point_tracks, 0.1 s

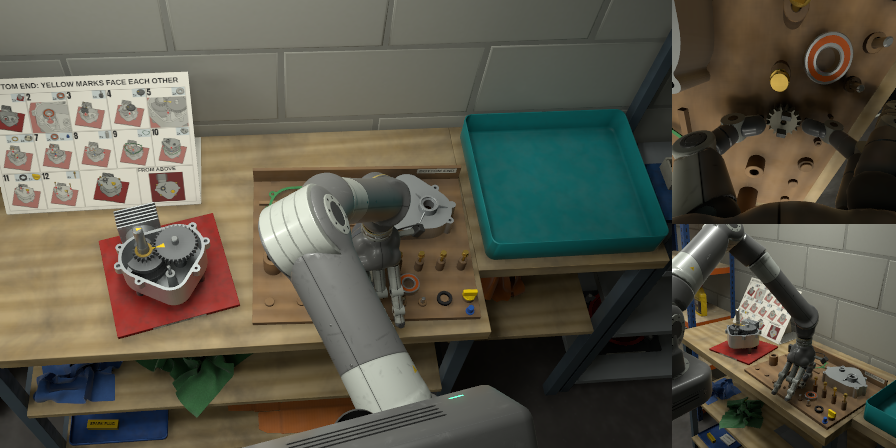R 69 107 1627, -5 55 84, 24 82 -52, 44, tips 0 -35 158, 30 125 157, 0 33 160, -30 124 157. Base. Camera 1441, 4 -54 -84
0: (372.9, 243.9, 1.527)
1: (363.7, 260.9, 1.644)
2: (371.8, 286.9, 1.611)
3: (0.000, -0.035, 0.158)
4: (0.030, 0.125, 0.157)
5: (0.000, 0.033, 0.160)
6: (-0.030, 0.124, 0.157)
base: (0.000, 0.000, 0.000)

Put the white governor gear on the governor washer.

0: (372.9, 243.9, 1.527)
1: (364.5, 263.2, 1.641)
2: (371.1, 284.4, 1.614)
3: (0.000, -0.028, 0.158)
5: (0.000, 0.028, 0.160)
